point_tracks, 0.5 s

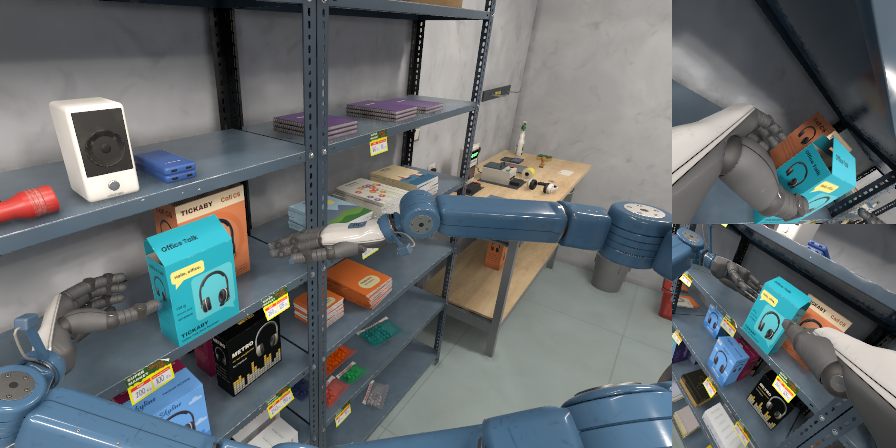R -27 142 955, -35 85 40, -91 -41 6, 41, tips 79 147 105, 37 202 141, 6 218 145, -25 205 138, -57 175 121. L -402 138 809, 60 -23 76, 79 28 -54, 106, tips 21 -3 177, 30 -130 178, 6 -130 178, -18 -131 173, -40 -133 153. Camera 1776, 1 -91 -42
0: (341.6, 241.2, 0.907)
1: (335.2, 289.2, 0.953)
2: (311.4, 278.3, 0.957)
3: (0.079, 0.147, 0.105)
4: (0.037, 0.202, 0.141)
5: (0.006, 0.218, 0.145)
6: (-0.025, 0.205, 0.138)
7: (-0.057, 0.175, 0.121)
10: (64.3, 317.7, 0.717)
11: (149.0, 305.4, 0.774)
12: (115.7, 281.6, 0.843)
13: (0.021, -0.003, 0.177)
14: (0.030, -0.130, 0.178)
15: (0.006, -0.130, 0.178)
16: (-0.018, -0.131, 0.173)
17: (-0.040, -0.133, 0.153)

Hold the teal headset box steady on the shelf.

0: (332.4, 244.5, 0.902)
1: (323.9, 290.2, 0.956)
2: (300.2, 279.2, 0.953)
4: (0.038, 0.205, 0.135)
6: (-0.025, 0.206, 0.139)
7: (-0.057, 0.174, 0.121)
10: (64.7, 317.2, 0.716)
11: (149.4, 304.7, 0.775)
12: (115.5, 281.4, 0.842)
